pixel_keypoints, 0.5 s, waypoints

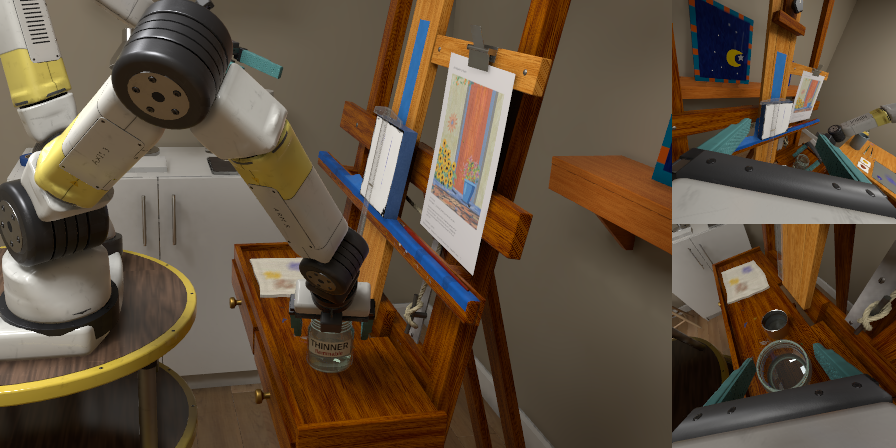R -7 172 1231, -2 48 88, 100 6 -1, 98. L -149 -287 1410, 81 43 -41, -52 18 -84, 110. Camera 1432, 5 -95 -31

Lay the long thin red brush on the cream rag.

R515490445487552446536547451 L374239500399272500441271500
